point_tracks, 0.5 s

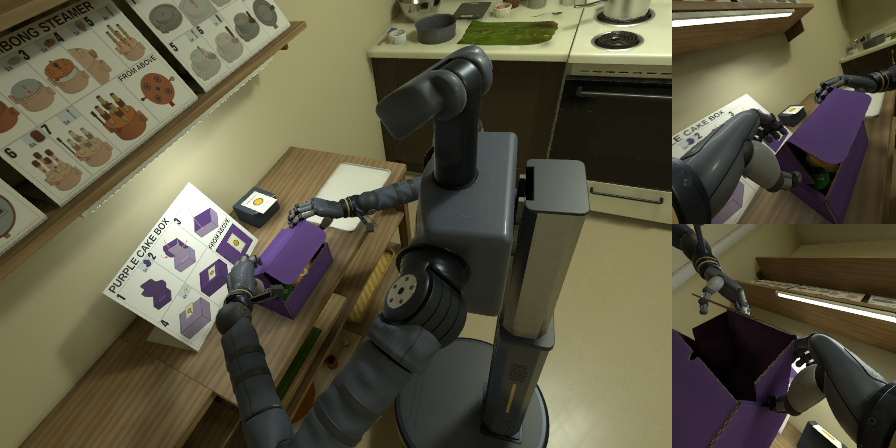R -104 16 1181, -76 60 25, -57 -44 -69, 61, tips 15 9 124, 21 85 125, 4 86 125, -13 86 122, -27 88 110. L -191 138 1026, 25 19 95, 41 87 -28, 63, tips 15 -7 124, 21 -86 125, 4 -85 125, -12 -86 122, -27 -88 109. Base. Camera 950, -20 -69 -70
0: (330.7, 204.1, 1.150)
1: (308.6, 234.2, 1.209)
2: (291.5, 222.5, 1.153)
3: (0.015, 0.009, 0.124)
4: (0.021, 0.085, 0.125)
5: (0.004, 0.086, 0.125)
6: (-0.013, 0.086, 0.122)
7: (-0.027, 0.088, 0.110)
10: (239.4, 272.8, 0.912)
11: (267.4, 290.8, 1.014)
12: (256.1, 261.8, 1.038)
13: (0.015, -0.007, 0.124)
14: (0.021, -0.086, 0.125)
15: (0.004, -0.085, 0.125)
16: (-0.012, -0.086, 0.122)
17: (-0.027, -0.088, 0.109)
base: (0.000, 0.000, 0.000)

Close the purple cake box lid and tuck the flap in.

0: (330.6, 204.5, 1.152)
1: (309.2, 235.0, 1.212)
2: (290.9, 222.6, 1.153)
3: (0.014, 0.004, 0.124)
4: (0.021, 0.084, 0.126)
7: (-0.028, 0.090, 0.109)
10: (250.1, 242.1, 0.917)
11: (280.8, 274.1, 0.990)
12: (261.8, 256.6, 1.036)
13: (0.014, -0.007, 0.124)
15: (0.004, -0.086, 0.125)
